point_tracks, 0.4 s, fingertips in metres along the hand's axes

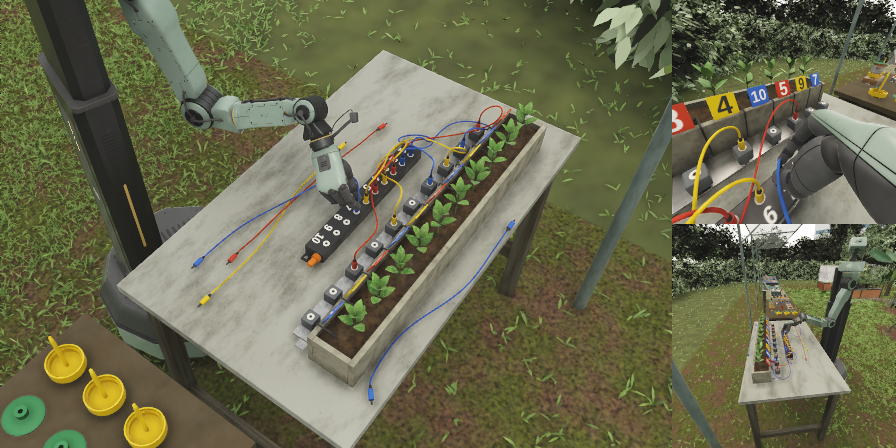R 52 -62 1847, 49 60 63, -11 77 -63, 2, tips 20 42 148, 22 72 150, 9 54 76, -14 51 68. Base. Camera 2270, 0 -63 -77
0: (332.1, 169.8, 1.770)
1: (355.2, 196.1, 1.853)
2: (354.4, 202.4, 1.840)
3 thumb: (0.020, 0.042, 0.148)
4 index: (0.022, 0.072, 0.150)
5 middle: (0.009, 0.054, 0.076)
6 ring: (-0.014, 0.051, 0.068)
base: (0.000, 0.000, 0.000)

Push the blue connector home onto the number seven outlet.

0: (332.2, 169.9, 1.770)
1: (355.2, 196.4, 1.853)
2: (354.5, 202.1, 1.840)
3 thumb: (0.020, 0.044, 0.149)
4 index: (0.022, 0.068, 0.150)
5 middle: (0.008, 0.053, 0.090)
6 ring: (-0.014, 0.049, 0.079)
